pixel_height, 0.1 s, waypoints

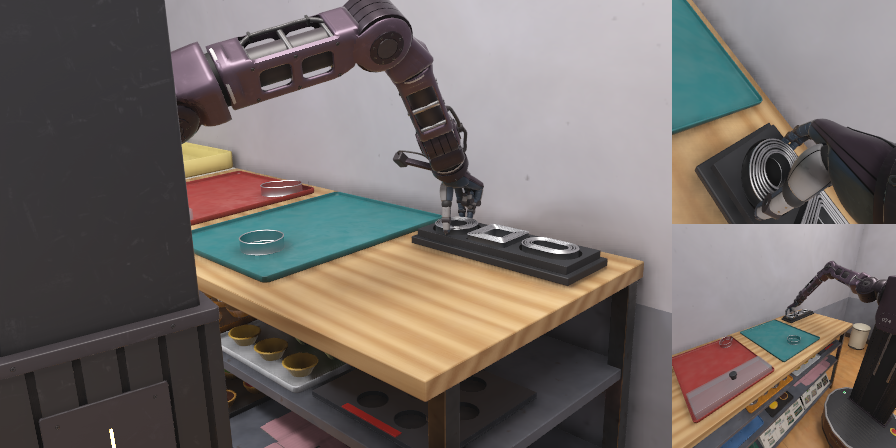R 204 385 1250, 0 100 -1, 56 1 83, 74, tips 12 -4 105, 20 82 105, 5 82 105, -9 36 47, -18 35 43. Base. Camera 428, -2 29 96, 100 5 0

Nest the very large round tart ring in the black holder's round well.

R455220044500500499486t501509501i500495501m500496501r500500500l501499501 B500500500
